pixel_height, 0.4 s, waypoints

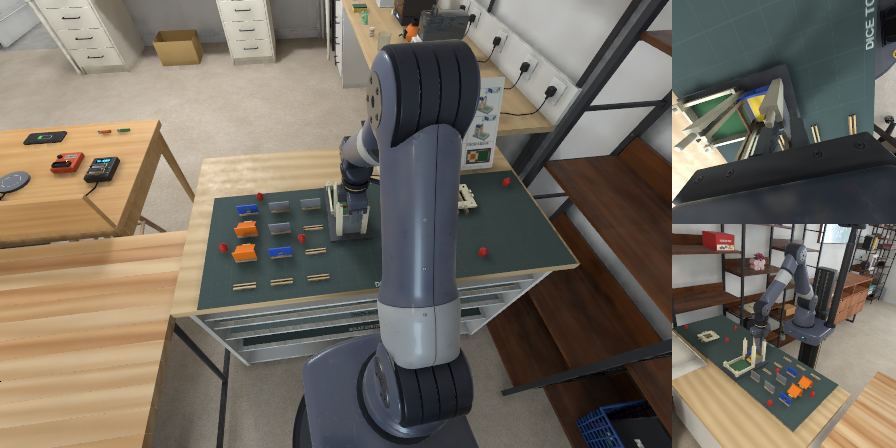R 48 641 507, 0 100 0, 11 0 -99, 18. Base. Camera 747, 0 80 60, 100 0 0

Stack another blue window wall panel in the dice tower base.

R352211122500500500500 B500500500
